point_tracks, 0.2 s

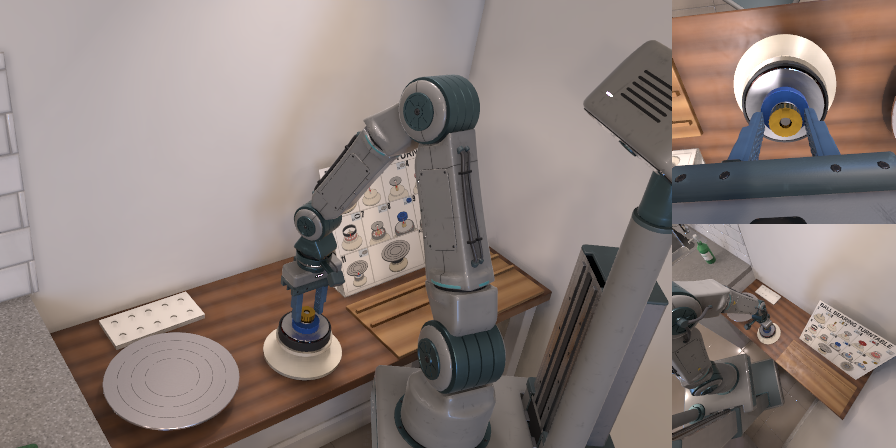R -57 175 1470, -11 83 55, -82 24 -52, 42. Base. Camera 1060, 10 -83 -54
0: (312.0, 262.1, 1.404)
1: (319.5, 305.3, 1.486)
2: (293.5, 314.6, 1.453)
base: (0.000, 0.000, 0.000)

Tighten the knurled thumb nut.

0: (311.9, 262.0, 1.404)
1: (319.4, 305.2, 1.486)
2: (293.4, 314.5, 1.454)
